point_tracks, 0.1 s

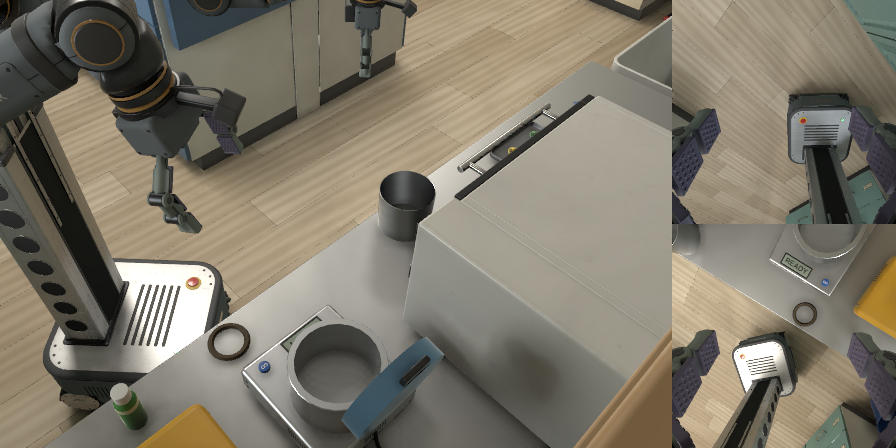R -141 -41 677, 29 59 76, -31 81 -50, 106. L 65 -361 1284, -1 66 75, -4 75 -66, 106. Camera 844, 1 -66 -75
0: (161.2, 113.0, 0.586)
1: (235.5, 148.0, 0.709)
2: (190.5, 231.8, 0.645)
10: (366.7, 9.5, 1.194)
11: (363.9, 76.8, 1.243)
12: (364.4, 44.7, 1.326)

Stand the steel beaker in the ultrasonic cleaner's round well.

0: (201.5, 156.5, 0.604)
1: (283.1, 179.9, 0.716)
2: (228.7, 264.8, 0.669)
10: (366.7, 9.6, 1.195)
11: (363.9, 76.9, 1.243)
12: (364.3, 44.8, 1.326)
